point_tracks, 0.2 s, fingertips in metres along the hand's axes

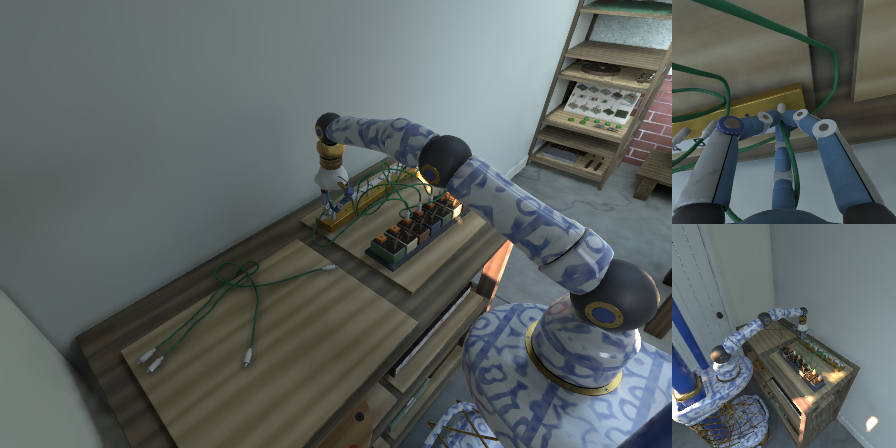R -12 -44 1045, 1 75 66, -100 2 -1, 2, tips 0 -13 146, 7 3 147, -7 2 147. Base. Camera 1537, -3 -78 -63
0: (330.3, 172.7, 0.966)
1: (334.7, 207.6, 1.045)
2: (327.1, 207.7, 1.045)
3 thumb: (0.000, -0.013, 0.146)
4 index: (0.007, 0.003, 0.147)
5 middle: (-0.007, 0.002, 0.147)
base: (0.000, 0.000, 0.000)

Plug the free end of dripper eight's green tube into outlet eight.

0: (330.1, 174.5, 0.970)
1: (334.8, 209.3, 1.049)
2: (327.2, 209.5, 1.049)
3 thumb: (0.000, -0.003, 0.141)
4 index: (-0.011, -0.006, 0.137)
5 middle: (0.011, -0.006, 0.137)
